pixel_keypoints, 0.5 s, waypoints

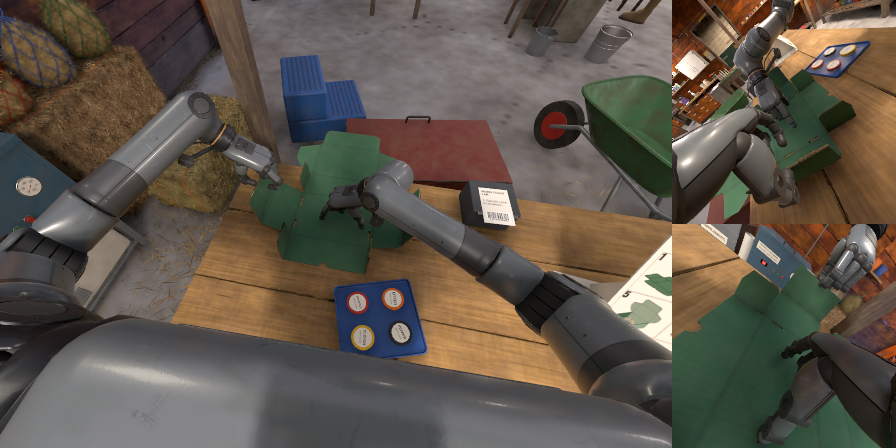R 15 -15 734, -2 51 86, -93 -32 16, 70, tips 17 -14 120, 29 101 125, 6 44 75, -13 40 66. L -185 -100 674, 5 52 85, -99 -7 11, 20, tips 17 -19 108, 26 -67 109, 6 -43 75, -13 -40 66. Base. Head 9 59. Camera 635, 0 -52 -86

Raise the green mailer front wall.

R507458520517501518494489515t500507501i498489503m500500500r500501499 L397388455411442463429442456t500500500i500496500m500500499r500500500
